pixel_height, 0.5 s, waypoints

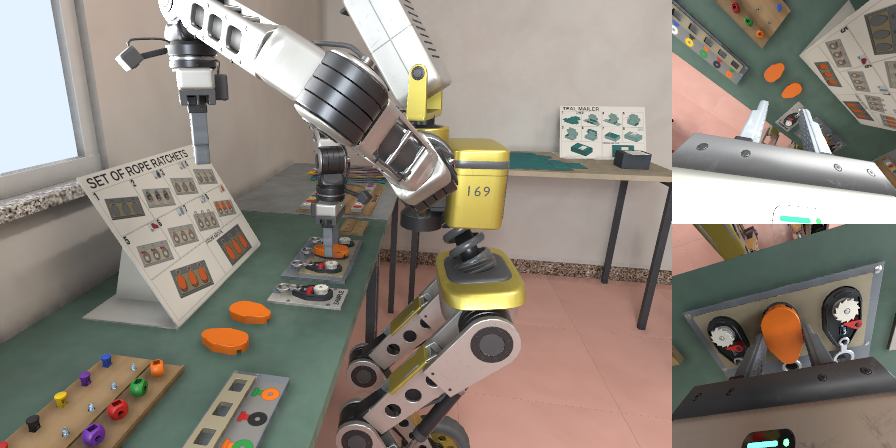R -11 391 1018, 0 100 0, -21 0 -98, 49. L -203 112 685, 0 100 0, -32 0 95, 44. Base. Camera 425, 0 31 95, 100 0 0

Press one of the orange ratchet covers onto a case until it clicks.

R330247031500500500490 L200152313 B500500500
